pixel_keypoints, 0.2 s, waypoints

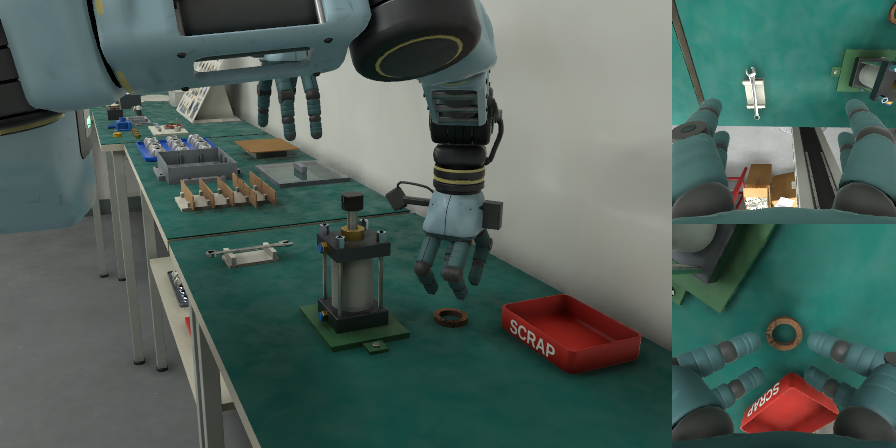R 146 86 814, 0 96 29, 48 -26 84, 36, tips 19 -26 111, 19 26 111, -19 26 111, -19 -26 111. L -67 -142 924, 1 96 29, 37 27 -89, 112, tips 18 66 131, 19 -66 131, -19 -66 131, -19 66 131. Base. Camera 359, -1 -96 -29

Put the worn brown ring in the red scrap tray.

R620470502607621500622595504t500500500i500500501m500501500r500500500 L449217500467359501438340501i500500500m500500500
